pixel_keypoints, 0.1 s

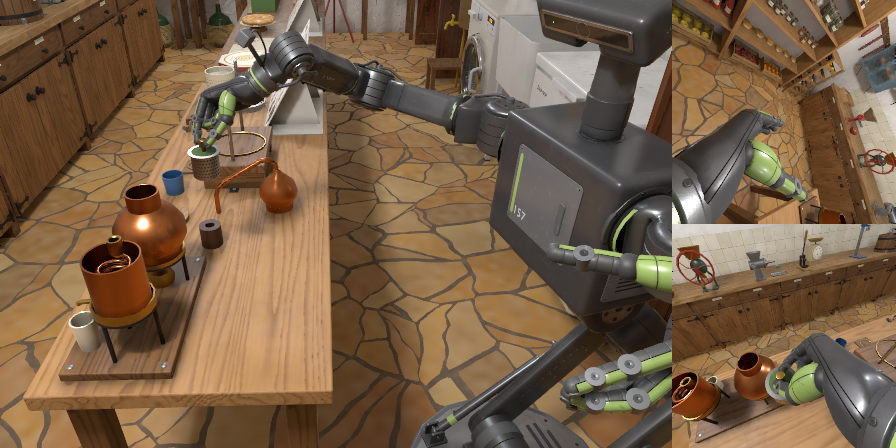R -243 -156 986, -38 93 -4, -81 -31 50, 3, tips 15 33 124, 16 58 125, 7 45 62, -10 43 56, -22 42 51. L 191 76 436, -96 6 29, 10 -84 53, 96, tips 15 12 123, 21 -106 124, 4 -106 125, -13 -107 122, -28 -104 102. Base. Camera 699, -1 -84 -55

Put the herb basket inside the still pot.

R369280468345374472339369470t501513496i502487495r500499500l500500500 L883634500 B500500500
